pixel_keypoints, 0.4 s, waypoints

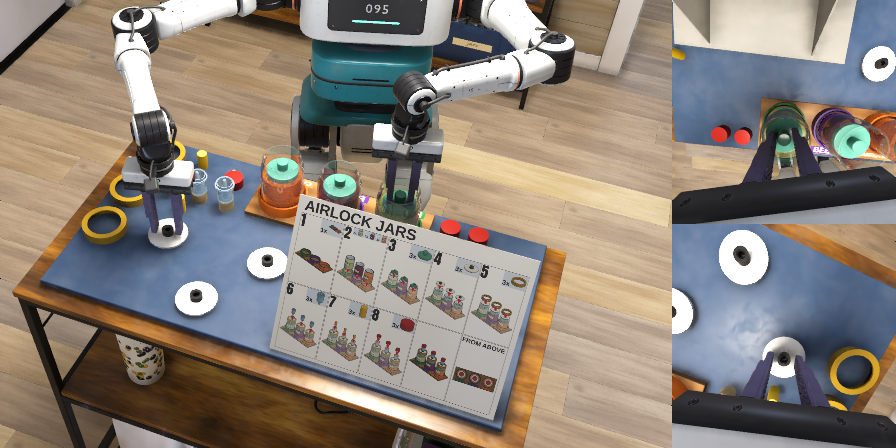R -343 4 1725, -3 69 73, -100 -8 3, 38. L 128 -54 1684, -4 68 73, -100 -9 3, 29. Base. Camera 1318, 4 -68 -73

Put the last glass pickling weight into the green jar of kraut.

R326442502340506503324504502 L569391500551456500575460500 B500500500
